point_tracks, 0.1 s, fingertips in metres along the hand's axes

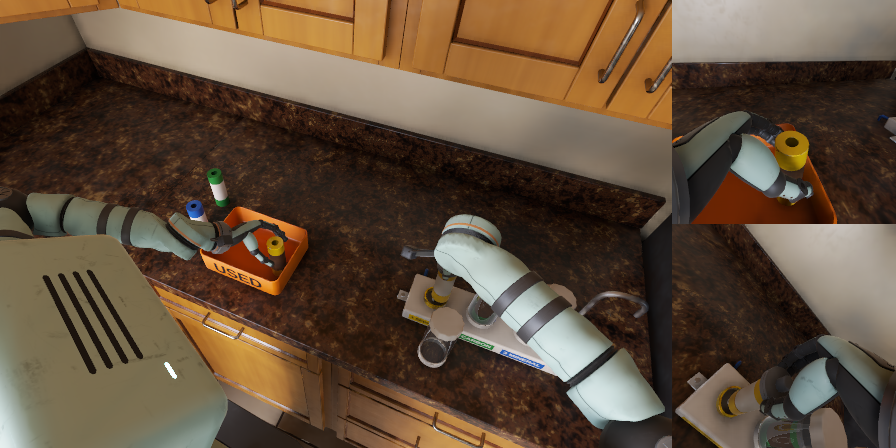R 211 74 736, 2 65 76, 39 -71 59, 37, tips 11 12 105, 18 61 105, 3 62 106. L -131 57 858, 68 61 40, -29 72 -63, 56, tips 13 -5 105, 18 -73 106, 3 -73 105. Base. Camera 777, 1 -64 -77
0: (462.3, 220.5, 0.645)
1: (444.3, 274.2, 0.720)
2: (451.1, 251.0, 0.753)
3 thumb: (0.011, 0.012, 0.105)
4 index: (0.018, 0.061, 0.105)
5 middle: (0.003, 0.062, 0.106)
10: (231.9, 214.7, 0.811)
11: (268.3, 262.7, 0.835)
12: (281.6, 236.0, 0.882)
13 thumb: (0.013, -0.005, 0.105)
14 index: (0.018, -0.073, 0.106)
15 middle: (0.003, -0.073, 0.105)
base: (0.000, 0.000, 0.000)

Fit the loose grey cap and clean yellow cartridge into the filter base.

0: (462.0, 220.5, 0.645)
1: (445.0, 271.0, 0.724)
2: (450.0, 254.0, 0.749)
3 thumb: (0.013, 0.039, 0.098)
4 index: (0.018, 0.045, 0.101)
5 middle: (0.004, 0.052, 0.103)
10: (228.7, 204.4, 0.786)
11: (266.3, 254.1, 0.810)
12: (280.1, 227.1, 0.857)
13 thumb: (0.013, -0.004, 0.105)
15 middle: (0.003, -0.074, 0.105)
